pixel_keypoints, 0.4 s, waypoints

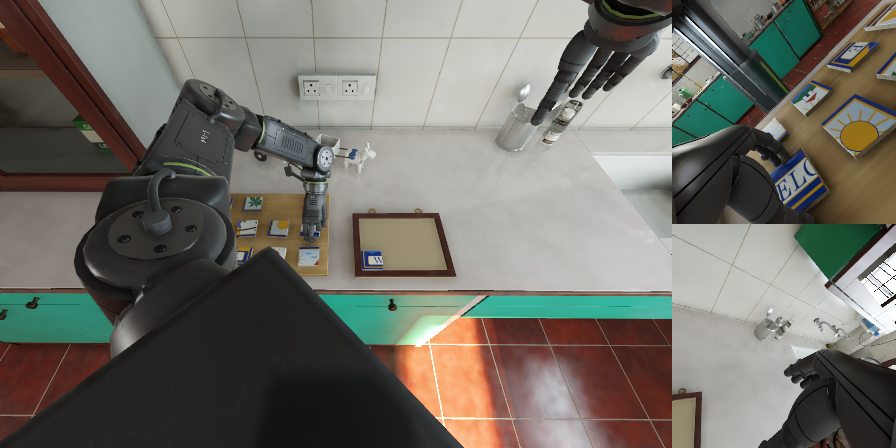R 279 -156 341, 0 57 82, 72 -57 40, 81, tips 13 -10 103, 18 89 104, 3 90 105, -11 90 102, -24 88 86. L -70 11 767, -1 57 82, 7 -82 57, 60, tips 13 -3 105, 20 -76 105, 6 -76 105, -8 -34 55, -18 -33 50. Base. Head 46 55. Camera 658, 0 -57 -82

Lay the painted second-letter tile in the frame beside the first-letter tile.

R805136499700340500731294500 L471464499476490496473520503t500496500i500506500m500505500r500500500l501500500
